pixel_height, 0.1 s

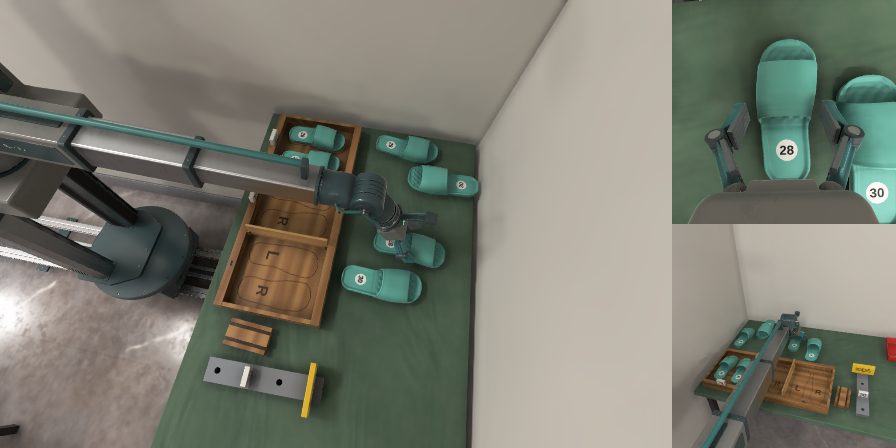R 190 771 305, 55 83 -13, -23 0 -97, 80. Base. Camera 810, 0 91 42, 100 0 0

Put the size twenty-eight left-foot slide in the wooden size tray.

R411242038500500500460 B500500500
